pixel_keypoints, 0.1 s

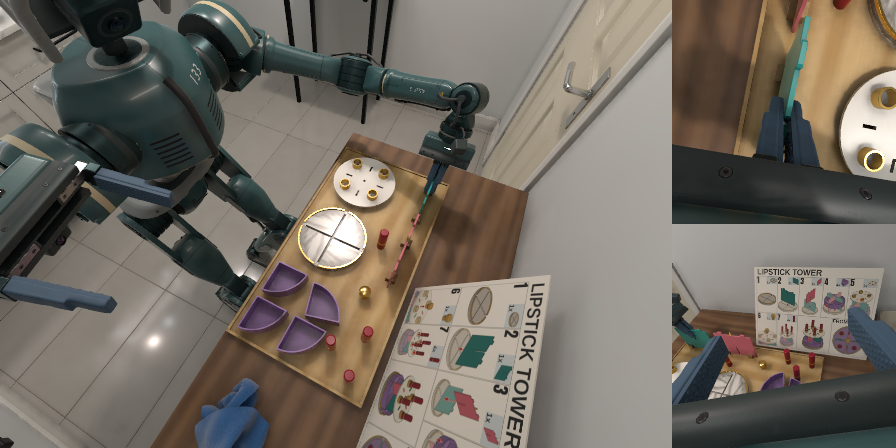R -199 19 302, 95 27 18, -12 80 -58, 110. L 231 -90 750, -21 80 57, -89 -39 22, 4. Base. Camera 701, 0 -50 -86

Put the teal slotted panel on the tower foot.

L615370494591440493597443495 B500500500
